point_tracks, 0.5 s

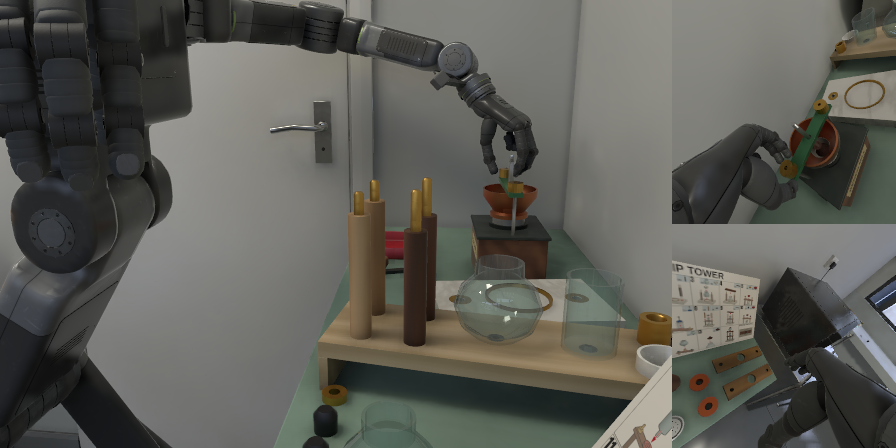R -110 -43 277, 2 96 27, 36 24 -90, 96, tips 15 -12 123, 21 106 124, 4 106 125, -13 107 122, -28 104 102. L 318 -105 1076, 7 96 26, -75 -12 65, 31, tips 15 -24 124, 24 -70 125, 6 -69 125, -10 -40 66, -21 -39 60. Base. Camera 377, -3 -96 -26
0: (70.4, -148.4, 0.245)
1: (106.2, 123.9, 0.329)
2: (107.6, 149.0, 0.225)
3: (0.015, -0.012, 0.123)
4: (0.021, 0.106, 0.124)
5: (0.004, 0.106, 0.125)
6: (-0.013, 0.107, 0.122)
7: (-0.028, 0.104, 0.102)
10: (504.9, 101.8, 1.045)
11: (491.9, 166.3, 1.092)
12: (517.5, 167.8, 1.060)
13: (0.015, -0.024, 0.124)
14: (0.024, -0.070, 0.125)
15: (0.006, -0.069, 0.125)
16: (-0.010, -0.040, 0.066)
17: (-0.021, -0.039, 0.060)
base: (0.000, 0.000, 0.000)

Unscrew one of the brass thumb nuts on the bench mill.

0: (71.8, -149.8, 0.245)
1: (107.2, 122.7, 0.329)
2: (109.2, 147.2, 0.225)
10: (505.6, 102.2, 1.050)
11: (500.0, 165.7, 1.102)
12: (510.5, 169.2, 1.052)
15: (0.006, -0.070, 0.125)
16: (-0.010, -0.040, 0.065)
